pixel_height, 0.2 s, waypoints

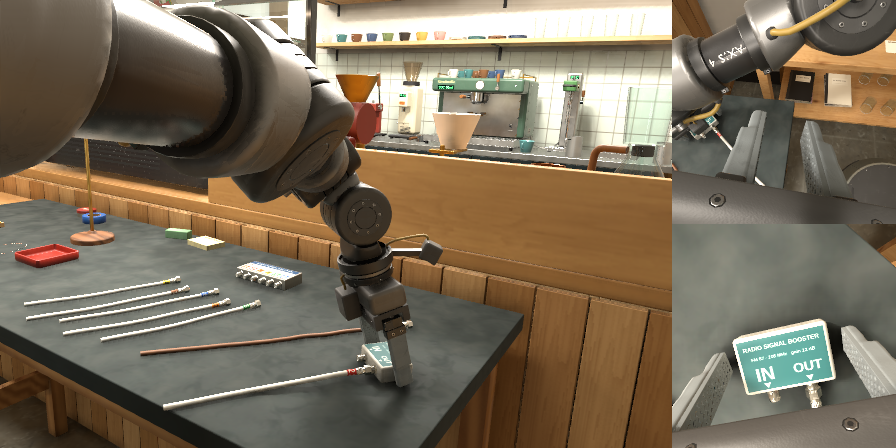R 81 334 649, 25 96 8, 32 0 -95, 92. L -153 24 502, 73 61 -30, -53 22 -82, 30. Camera 352, 1 23 97, 100 -4 0

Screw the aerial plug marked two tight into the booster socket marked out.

R386352024500500500500 L169115329
